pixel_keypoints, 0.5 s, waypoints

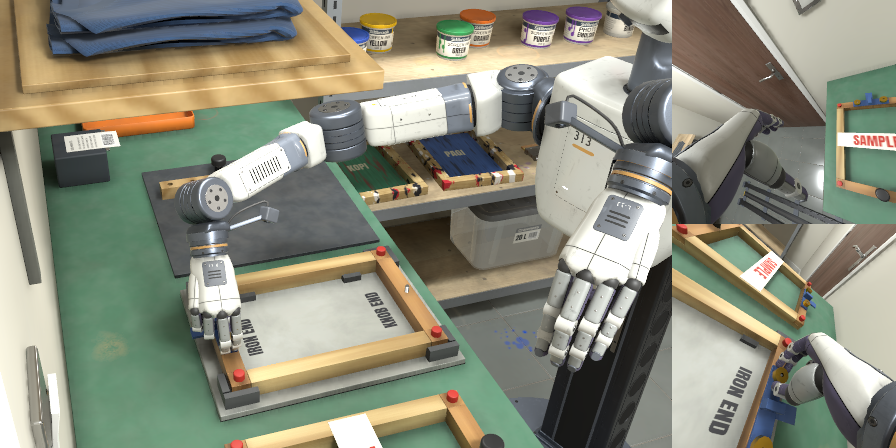R -175 181 1264, -4 83 56, 25 55 -79, 20, tips 16 29 125, 24 65 126, 7 65 126, -10 40 66, -21 39 60. L 240 95 800, -5 83 56, 59 -43 69, 96, tips 15 12 123, 21 -106 124, 4 -106 125, -13 -107 122, -28 -104 102. Base. Camera 924, 5 -83 -56

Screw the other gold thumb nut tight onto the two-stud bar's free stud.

R389579500393659495390674505t500511497i499491498m499495499r500500498l500500498 L761492499755597499710683500 B500500500
